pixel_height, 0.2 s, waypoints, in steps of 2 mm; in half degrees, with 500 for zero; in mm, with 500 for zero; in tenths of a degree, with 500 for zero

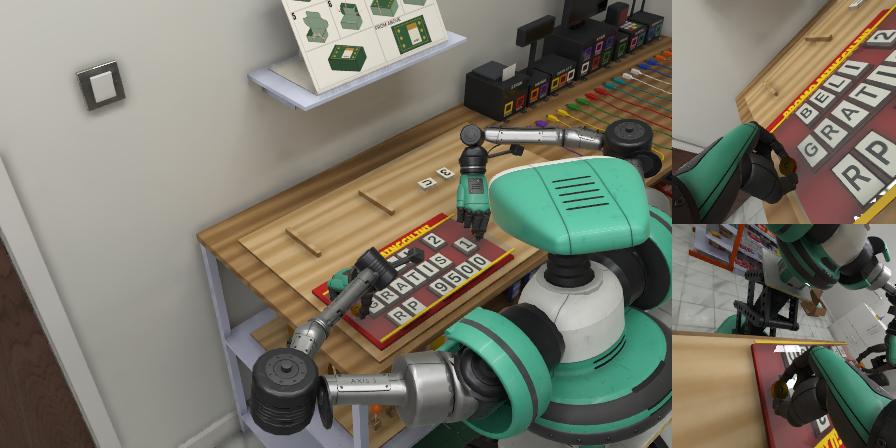R 288 1009 1242, -1 100 0, -3 0 -100, 10, tips 13 29 124, 15 65 125, 7 43 69, -10 40 61, -21 40 55. L -3 1010 999, 0 100 -1, 49 -1 -87, 11, tips 17 -29 124, 16 -65 124, 6 -43 67, -10 -40 59, -21 -40 54. Base. Camera 1898, -3 62 79, 100 5 0

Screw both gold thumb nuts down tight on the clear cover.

R477229445500547500490t505519494i503481493m500500498r500500497l500500498 L356308443500547499489t499483495i503516495m500500497r500499498l500499498 B500500500
